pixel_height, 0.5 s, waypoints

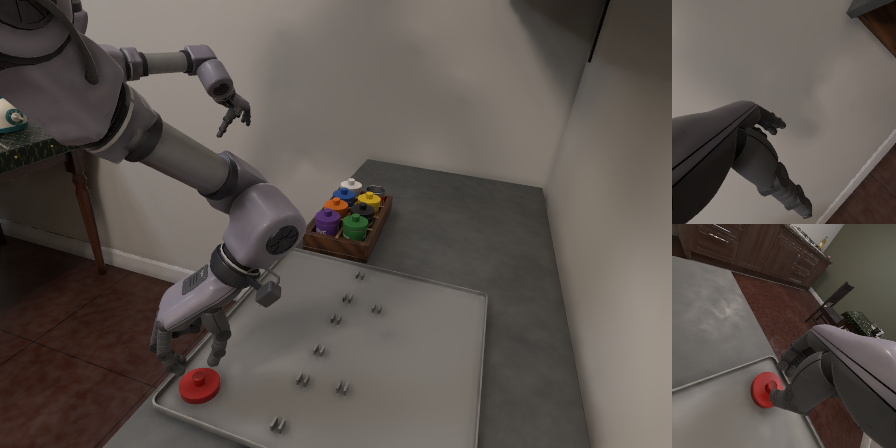R -168 444 423, 0 100 0, -97 0 -25, 27, tips 15 26 124, 22 68 125, 5 68 125, -11 40 66, -27 38 59. L -298 372 1299, -31 89 33, -50 14 -85, 96, tips 15 12 123, 26 -105 124, 5 -106 125, -16 -106 122, -40 -102 103. Base. Camera 503, 2 47 88, 100 -5 0

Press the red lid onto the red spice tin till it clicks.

R196363052500500500501t500500500i500500500m500499500r500500500l500500499 L232126131 B500500500
